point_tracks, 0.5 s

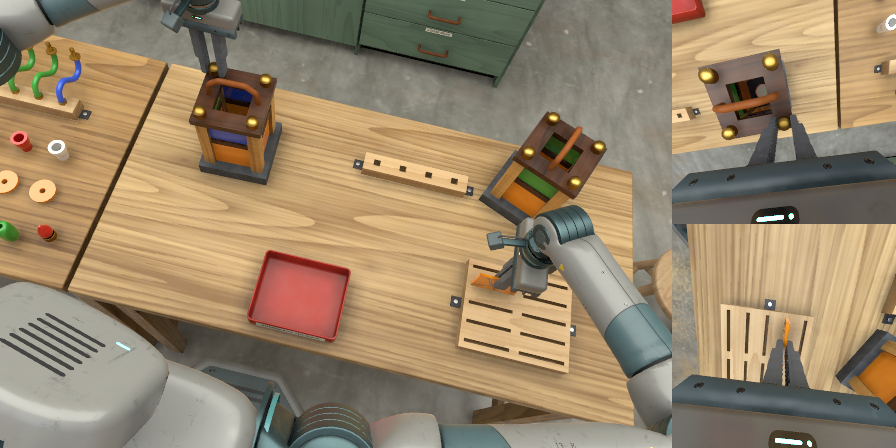R 332 115 1048, -8 40 91, 23 -88 41, 5. L -242 -311 1036, -7 40 91, -97 -25 3, 24. Base. Camera 1053, 8 -40 -91
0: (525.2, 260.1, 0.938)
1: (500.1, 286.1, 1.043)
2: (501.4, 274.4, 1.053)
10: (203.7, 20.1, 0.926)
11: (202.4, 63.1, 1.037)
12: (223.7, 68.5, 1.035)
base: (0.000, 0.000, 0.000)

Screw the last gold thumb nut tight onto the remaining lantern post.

0: (496.4, 247.4, 0.887)
1: (475.3, 279.9, 0.987)
2: (470.5, 270.6, 0.996)
10: (203.5, 20.1, 0.927)
11: (202.2, 74.6, 1.026)
12: (223.4, 57.2, 1.047)
